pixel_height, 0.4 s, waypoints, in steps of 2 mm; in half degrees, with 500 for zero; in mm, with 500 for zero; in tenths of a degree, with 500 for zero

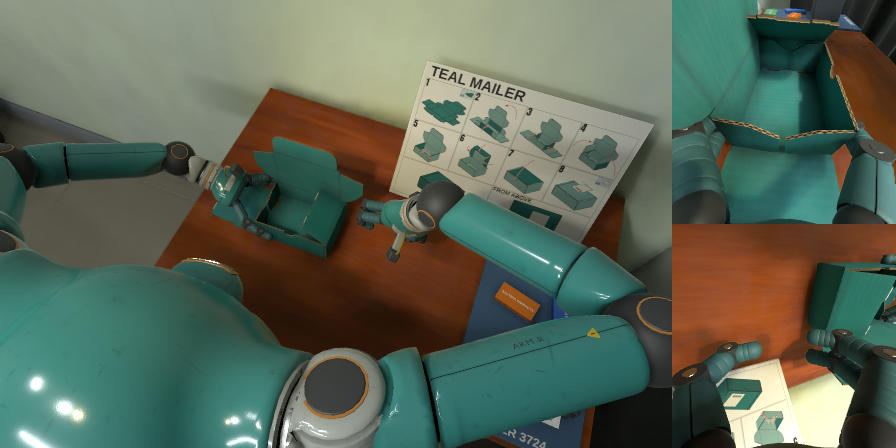R 84 787 404, -27 91 31, -89 -36 27, 44, tips 0 -31 130, 12 30 130, -12 30 131. L -142 864 488, 86 42 -30, -33 -1 -94, 109, tips 0 64 146, 12 -62 147, -12 -63 147. Base. Camera 1644, -1 89 46, 100 1 0

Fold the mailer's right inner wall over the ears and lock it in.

R358219416517496504491t500505499i500496500m500497500 L277209390500500500485t500479503i500516502m500519503
